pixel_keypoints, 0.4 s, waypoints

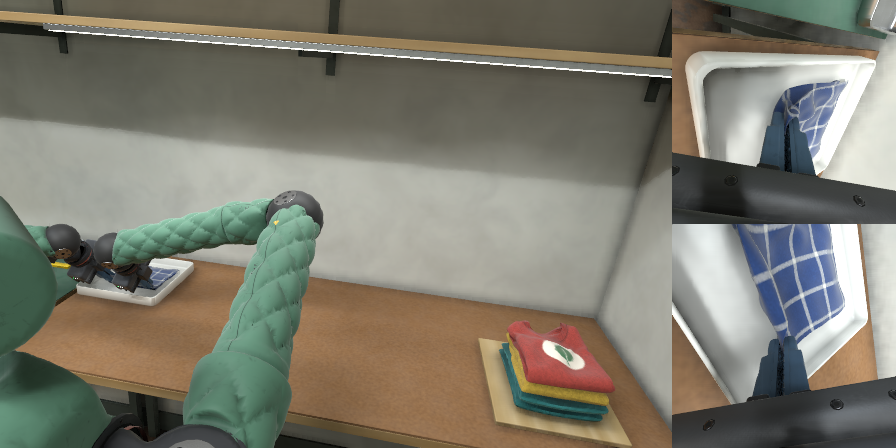R -539 168 1283, 3 50 87, 27 -84 47, 3. L -660 151 1307, 15 51 84, 24 -85 47, 3. Base. Camera 680, 7 -93 -35

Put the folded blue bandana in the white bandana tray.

R294560500309596496315577503 L248547500277567503270585496 B500500500
